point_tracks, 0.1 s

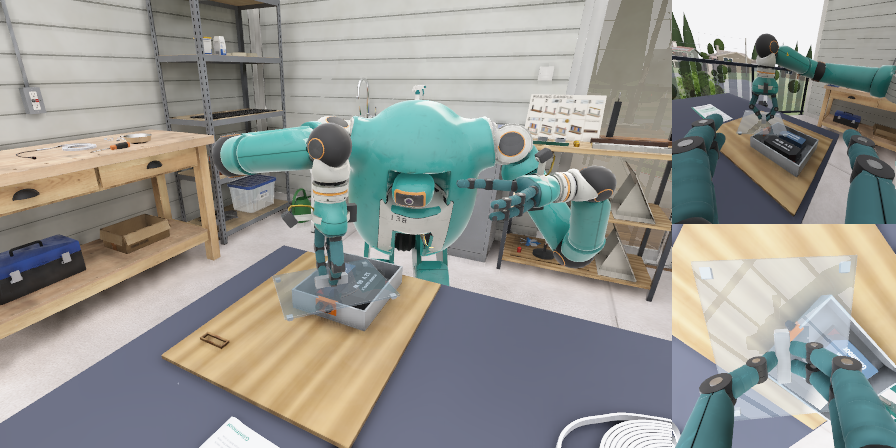R -9 93 690, 1 93 37, -28 -35 89, 9, tips 0 -14 144, 12 12 146, -12 12 146. L 280 -55 735, -99 11 -6, -10 -42 90, 126, tips 0 75 145, 12 -74 147, -12 -74 147. Camera 454, 0 -93 -37
0: (329.4, 212.1, 0.646)
1: (332.4, 277.6, 0.677)
2: (328.1, 270.1, 0.704)
3: (0.000, -0.014, 0.144)
4: (0.012, 0.012, 0.146)
5: (-0.012, 0.012, 0.146)
10: (537.9, 188.7, 0.743)
11: (463.5, 182.8, 0.801)
12: (497.3, 209.3, 0.669)
13: (0.000, 0.075, 0.145)
14: (0.012, -0.074, 0.147)
15: (-0.012, -0.074, 0.147)

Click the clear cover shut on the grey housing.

0: (339.3, 205.8, 0.688)
1: (342.8, 266.1, 0.726)
2: (336.5, 262.2, 0.741)
3: (0.000, 0.015, 0.126)
4: (0.012, -0.013, 0.133)
5: (-0.012, -0.012, 0.134)
10: (537.9, 188.6, 0.743)
11: (463.5, 182.7, 0.801)
12: (497.3, 209.2, 0.669)
